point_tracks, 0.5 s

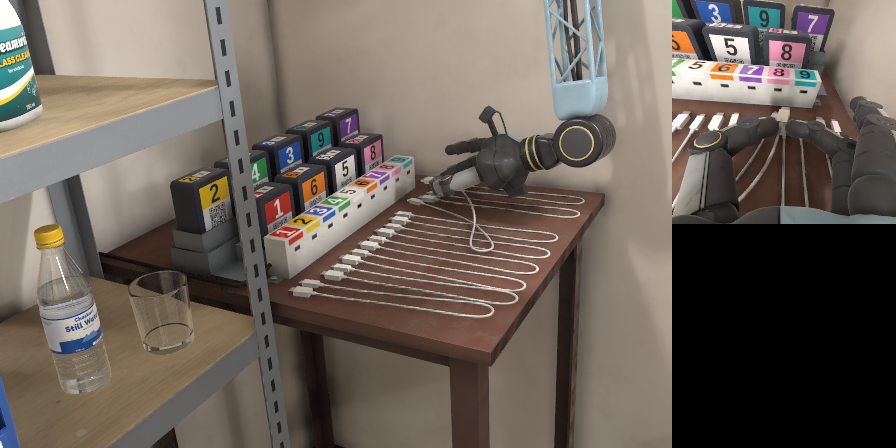R 194 -83 1326, -75 19 63, 53 -39 75, 7, tips 0 -19 161, 30 95 177, 0 12 160, -30 94 176. Base. Camera 484, -9 -92 -37
0: (496.7, 162.8, 1.250)
1: (436.0, 181.2, 1.316)
2: (442.0, 176.2, 1.336)
3: (0.000, -0.019, 0.161)
4: (0.030, 0.095, 0.177)
5: (0.000, 0.012, 0.160)
6: (-0.030, 0.094, 0.176)
base: (0.000, 0.000, 0.000)

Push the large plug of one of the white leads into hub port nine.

0: (494.1, 163.7, 1.289)
1: (434.0, 176.8, 1.353)
2: (438.2, 173.1, 1.368)
3: (0.000, 0.001, 0.147)
5: (0.000, -0.015, 0.142)
